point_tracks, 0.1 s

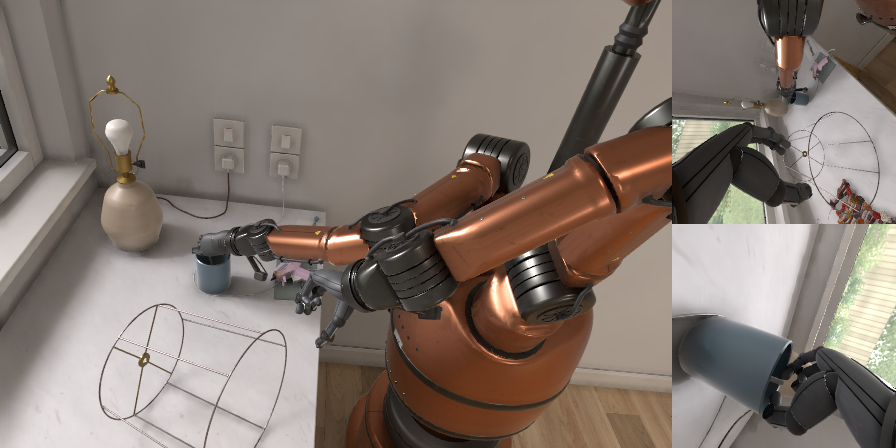R -301 56 1213, -30 0 96, -95 9 -29, 11, tips 15 23 91, 15 56 92, 6 37 60, -8 34 54. L -32 140 706, -49 79 38, 39 58 -71, 50, tips 12 -8 104, 20 -70 106, 6 -71 106, -9 -34 55. Camera 1688, 12 -78 -62
0: (214.0, 248.5, 1.098)
1: (217.3, 245.3, 1.217)
2: (204.2, 246.6, 1.208)
3: (0.015, 0.023, 0.091)
4: (0.015, 0.056, 0.092)
5: (0.006, 0.037, 0.060)
6: (-0.008, 0.034, 0.054)
10: (354.8, 257.5, 0.661)
11: (321.4, 340.9, 0.682)
12: (303.5, 305.0, 0.731)
13: (0.012, -0.008, 0.104)
14: (0.020, -0.070, 0.106)
15: (0.006, -0.071, 0.106)
16: (-0.009, -0.034, 0.055)

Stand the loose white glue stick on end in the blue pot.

0: (214.0, 248.5, 1.098)
1: (217.5, 245.3, 1.217)
2: (204.0, 246.6, 1.208)
3: (0.014, 0.023, 0.090)
4: (0.015, 0.056, 0.091)
5: (0.006, 0.037, 0.062)
6: (-0.008, 0.034, 0.056)
10: (354.9, 257.4, 0.661)
11: (321.5, 340.8, 0.681)
12: (303.6, 304.8, 0.731)
13: (0.013, -0.008, 0.104)
15: (0.006, -0.071, 0.105)
